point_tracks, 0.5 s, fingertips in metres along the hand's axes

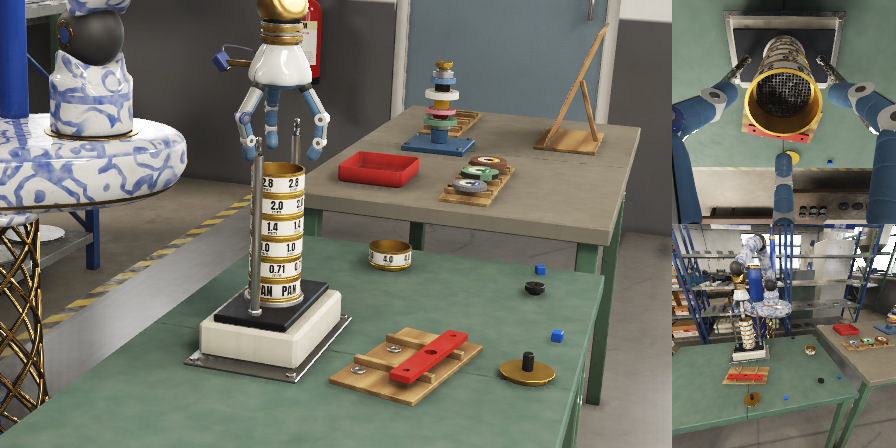R -84 -111 1611, -5 96 28, 73 -16 66, 85, tips 0 -51 147, 42 25 147, -45 26 147. Base. Camera 1384, 4 -96 -28
0: (279.5, 62.2, 1.578)
1: (248.0, 149.7, 1.576)
2: (304.3, 141.7, 1.646)
3 thumb: (0.000, -0.051, 0.147)
4 index: (0.042, 0.025, 0.147)
5 middle: (-0.045, 0.026, 0.147)
base: (0.000, 0.000, 0.000)

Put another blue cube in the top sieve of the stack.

0: (280.7, 22.8, 1.562)
1: (247.3, 111.2, 1.559)
2: (306.7, 104.4, 1.632)
3 thumb: (0.000, -0.054, 0.147)
4 index: (0.046, 0.027, 0.147)
5 middle: (-0.046, 0.027, 0.147)
